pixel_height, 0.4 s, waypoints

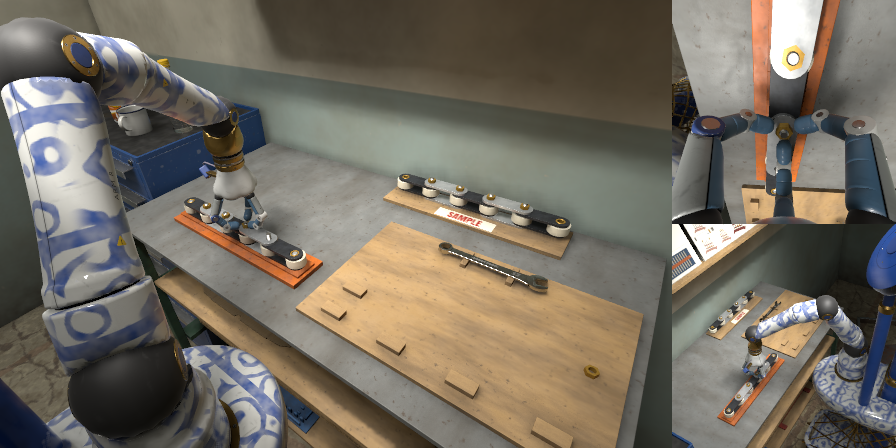R -238 482 697, 0 100 1, 89 0 45, 25, tips 0 -20 133, 18 11 133, -17 10 132. Base. Camera 542, -4 58 82, 100 7 0

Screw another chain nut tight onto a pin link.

R245224061500401499501t500500500i500500500m500500499 B500500500
